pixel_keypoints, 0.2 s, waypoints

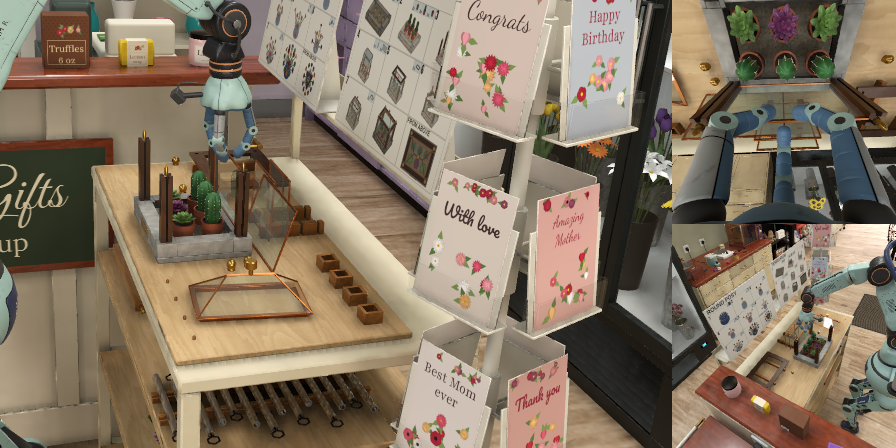R -206 -137 1846, -3 91 41, 19 -40 90, 22, tips 0 -19 146, 16 10 146, -17 9 146. Base. Camera 1617, 7 -92 -38

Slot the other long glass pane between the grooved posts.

R396280492393379490400367493t500499500i501501500m499500500 B500500500
